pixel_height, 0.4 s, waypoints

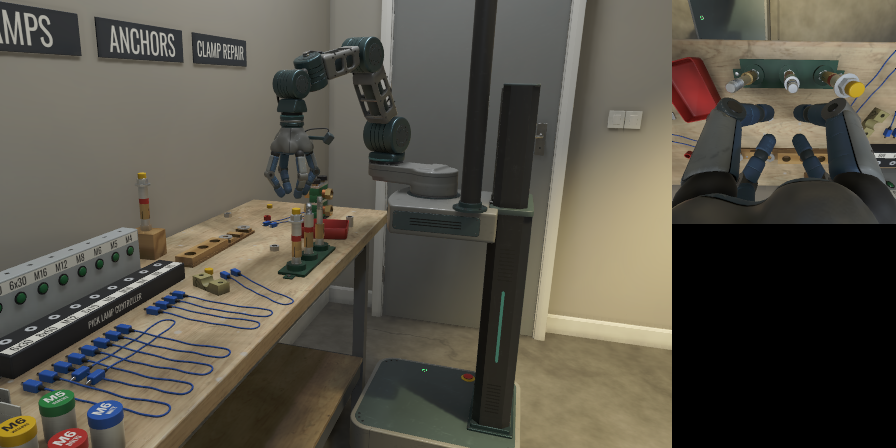R -107 269 1352, 0 100 0, -88 0 -47, 42, tips 0 -31 158, 31 0 158, 0 31 158, -30 0 157. Base. Camera 452, 0 26 97, 100 -1 0

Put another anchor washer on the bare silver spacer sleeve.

R250202132500501500501t500500500i500500500m500500500r500500500 B500500500
